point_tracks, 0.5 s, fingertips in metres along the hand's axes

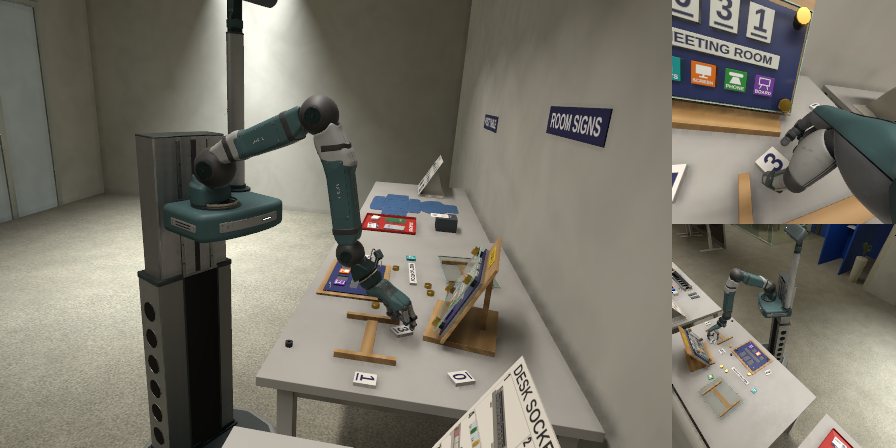R 178 262 1180, 26 82 52, 67 23 -70, 30, tips 15 16 124, 15 77 125, 6 44 72. Base. Camera 606, 5 -96 -28
0: (392.8, 287.8, 1.118)
1: (394.3, 317.4, 1.198)
2: (408.8, 324.6, 1.163)
3 thumb: (0.015, 0.016, 0.124)
4 index: (0.015, 0.077, 0.125)
5 middle: (0.006, 0.044, 0.072)
base: (0.000, 0.000, 0.000)

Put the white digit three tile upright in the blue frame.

0: (405.4, 276.7, 1.166)
1: (392.5, 319.3, 1.184)
2: (411.2, 321.0, 1.180)
3 thumb: (0.016, 0.016, 0.124)
4 index: (0.015, 0.077, 0.126)
5 middle: (0.006, 0.043, 0.074)
